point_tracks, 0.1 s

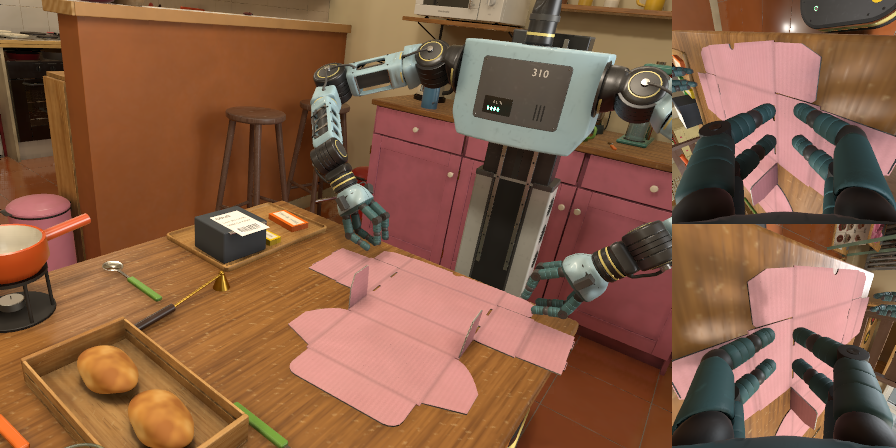R 89 36 1115, 48 88 -3, 68 -39 -62, 16, tips 18 -16 131, 19 16 131, -19 16 131, -19 -16 131. L 388 143 943, -63 48 60, 55 83 -9, 16, tips 19 17 131, 19 -16 131, -19 -16 131, -19 16 131. Base. Camera 521, 10 -91 -39
0: (348.9, 193.0, 1.119)
1: (368.2, 241.5, 1.126)
2: (379.6, 235.6, 1.104)
3: (0.018, -0.016, 0.131)
4: (0.019, 0.016, 0.131)
5: (-0.019, 0.016, 0.131)
6: (-0.019, -0.016, 0.131)
10: (592.9, 270.4, 0.870)
11: (539.6, 304.5, 0.941)
12: (528.7, 288.8, 0.945)
13: (0.019, 0.017, 0.131)
14: (0.019, -0.016, 0.131)
15: (-0.019, -0.016, 0.131)
16: (-0.019, 0.016, 0.131)
base: (0.000, 0.000, 0.000)

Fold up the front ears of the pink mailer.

0: (354.2, 194.6, 1.158)
1: (373.0, 241.3, 1.166)
2: (384.2, 235.6, 1.144)
4: (0.019, 0.015, 0.131)
5: (-0.019, 0.015, 0.131)
6: (-0.019, -0.017, 0.131)
10: (597.0, 271.7, 0.903)
11: (545.2, 304.4, 0.974)
12: (534.7, 289.1, 0.978)
15: (-0.019, -0.015, 0.131)
